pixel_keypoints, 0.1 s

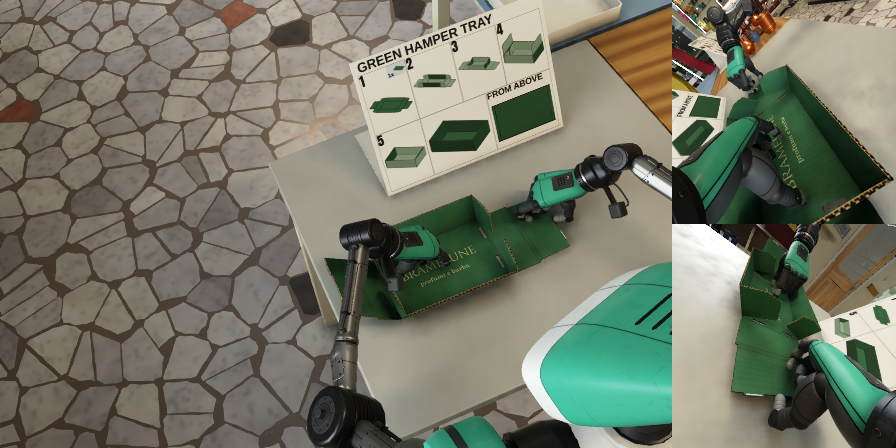R 418 -6 1542, -1 55 84, -100 -2 0, 26, tips 17 19 107, 17 75 108, 6 44 74, -10 40 66, -21 39 59. L 172 96 1498, 12 53 84, -93 37 -10, 60, tips 15 5 124, 15 -96 126, 6 -44 74, -10 -40 66, -21 -39 59. Base. Camera 1327, -12 -55 -83

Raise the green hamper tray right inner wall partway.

R721444507715496506696495506t501501499i500500500m500500500r500500500l501500500 L586529509568587507602567509t500498500i500498500m500500500r500500500l499500499 B500500500
